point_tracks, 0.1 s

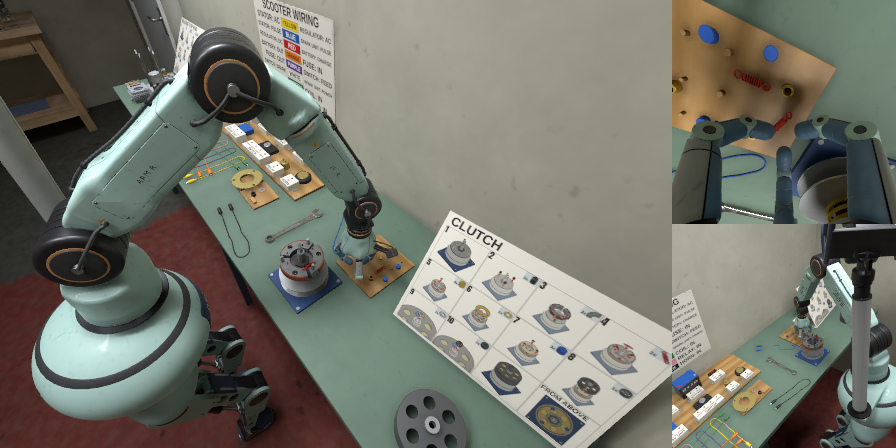R 58 117 854, 1 68 73, -86 38 -34, 26, tips 0 -20 132, 18 11 133, -18 11 132. Base. Camera 736, -2 -68 -73
0: (357.7, 237.3, 0.766)
1: (362.8, 261.9, 0.862)
2: (349.0, 269.0, 0.846)
3: (0.000, -0.020, 0.132)
4: (0.018, 0.011, 0.133)
5: (-0.018, 0.011, 0.132)
base: (0.000, 0.000, 0.000)

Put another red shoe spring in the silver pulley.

0: (358.1, 238.7, 0.770)
1: (363.1, 263.0, 0.866)
2: (349.3, 270.3, 0.850)
3: (0.000, -0.021, 0.132)
4: (0.019, 0.011, 0.132)
